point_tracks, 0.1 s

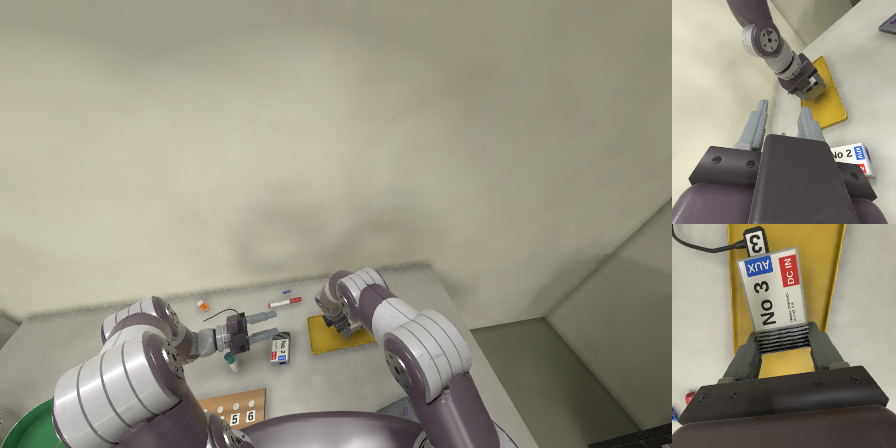R 24 371 896, 22 68 70, 44 57 -69, 60. L -189 297 736, 90 -12 42, 9 99 8, 43. Base. Camera 915, 0 -76 -65
0: (334.5, 310.8, 0.811)
1: (336.8, 315.7, 0.923)
2: (346.8, 334.5, 0.868)
10: (228.5, 334.7, 0.685)
11: (273.0, 332.2, 0.738)
12: (270.6, 312.1, 0.733)
base: (0.000, 0.000, 0.000)

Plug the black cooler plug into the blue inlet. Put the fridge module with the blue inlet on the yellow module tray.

0: (334.4, 311.0, 0.815)
1: (337.4, 316.9, 0.924)
2: (346.1, 333.2, 0.876)
10: (228.4, 334.7, 0.685)
11: (273.0, 332.2, 0.738)
12: (270.6, 312.1, 0.733)
